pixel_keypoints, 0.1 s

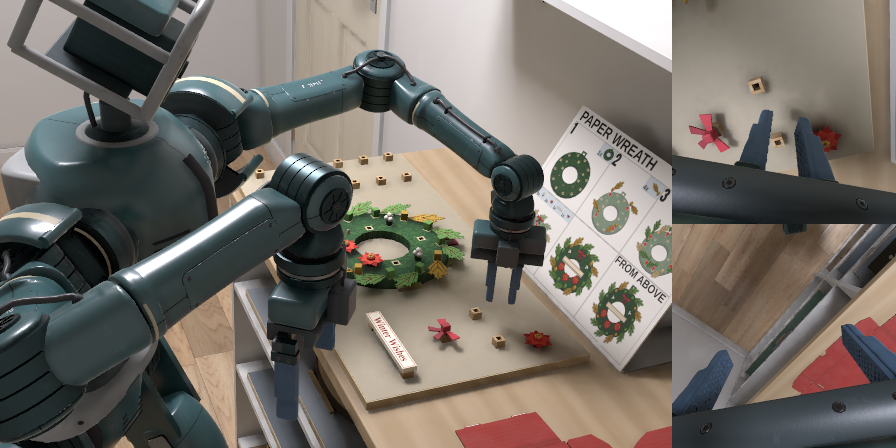R -30 152 998, -3 87 50, 30 -47 83, 110. L 265 112 1550, -3 86 50, 98 11 -14, 24. Base. Camera 1778, 3 -87 -50

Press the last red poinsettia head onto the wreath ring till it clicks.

R472572500449776500489665500 L700528484705626486676623484 B500500500
